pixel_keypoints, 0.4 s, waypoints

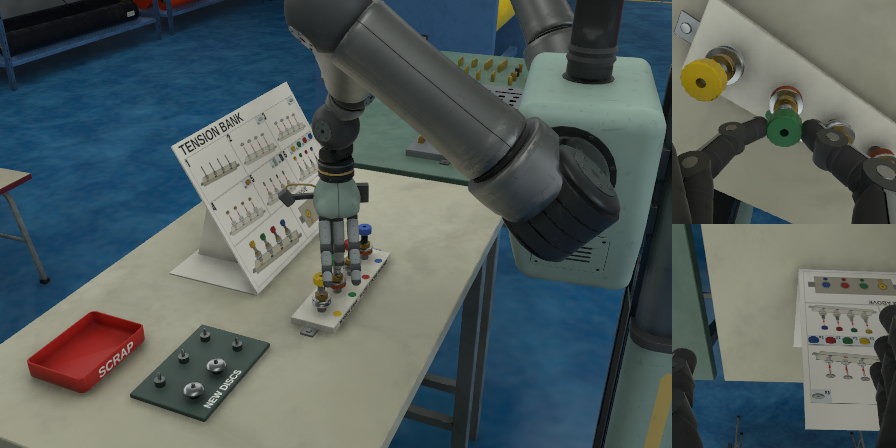R 21 -335 1509, 1 89 46, -30 44 -85, 126, tips 0 -75 145, 23 74 147, 0 74 147, -23 74 147. L 2 54 1229, 1 90 43, -9 -43 90, 21, tips 0 21 145, 23 -91 139, 0 -18 147, -23 -93 137. Base. Camera 701, -1 -89 -46

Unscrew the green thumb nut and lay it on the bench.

R509177500519251500498277500 L497451498494543490506548510t500495498i500497498m500508497r500500500 B500500500
